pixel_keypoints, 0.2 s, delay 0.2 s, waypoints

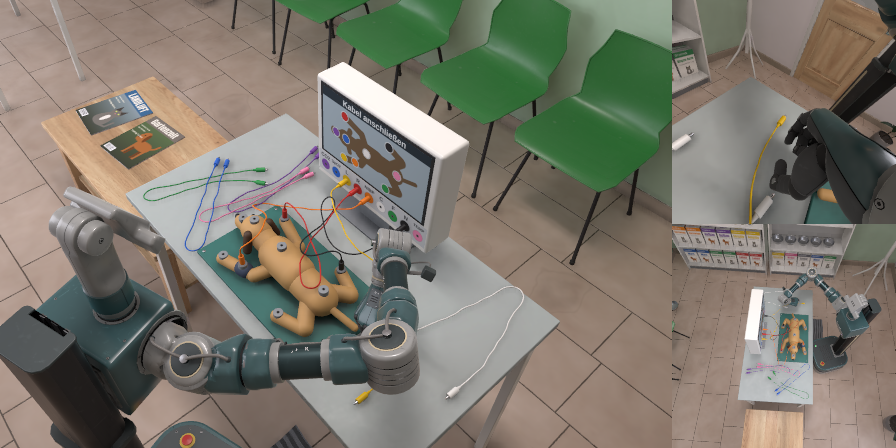R 113 265 1296, 24 79 56, -63 57 -54, 13, tips 17 27 107, 17 67 108, 7 44 74, -10 40 66, -22 39 60. Base. Camera 1209, 0 -67 -74

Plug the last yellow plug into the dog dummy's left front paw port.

R538624496552681488538694490t500500500i500500500m500500500l500500500 B500500500
